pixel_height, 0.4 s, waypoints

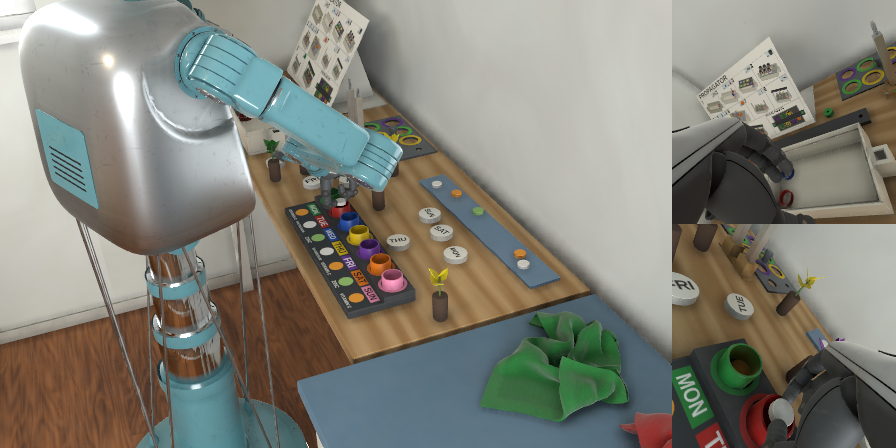R -61 936 1620, 0 100 0, 75 0 66, 10, tips 17 28 106, 18 63 109, 7 43 68. L -353 740 2036, 0 100 0, -66 0 -75, 47, tips 15 -16 125, 21 -78 126, 4 -78 126. Base. Camera 983, -4 52 85, 100 8 0

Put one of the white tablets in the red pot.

R341204048500500500506t500495500i500505499m500500501 L222066243500500500499t500501500i500500500m500500500 B500500500
